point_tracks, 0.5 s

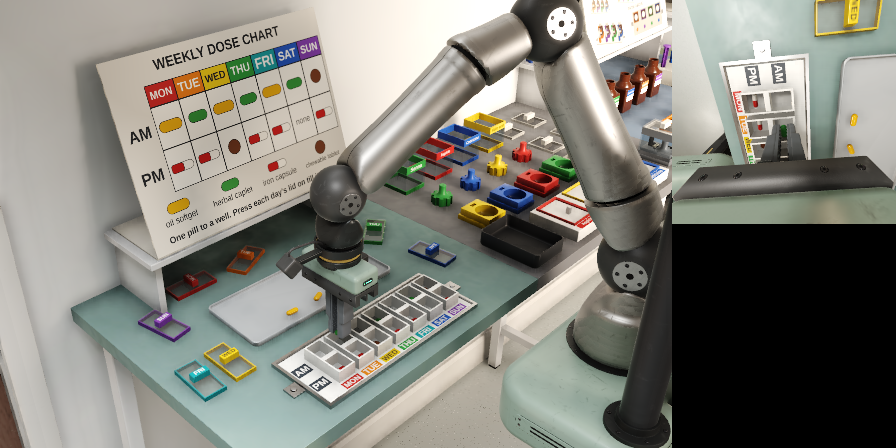R 6 151 1161, 1 86 51, -70 -36 62, 8. Base. Camera 1616, -1 -86 -51
0: (338.0, 257.1, 1.101)
1: (345.5, 329.2, 1.153)
2: (332.2, 320.8, 1.170)
base: (0.000, 0.000, 0.000)

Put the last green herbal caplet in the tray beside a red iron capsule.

0: (337.7, 267.9, 1.108)
1: (345.0, 338.9, 1.161)
2: (332.1, 330.7, 1.178)
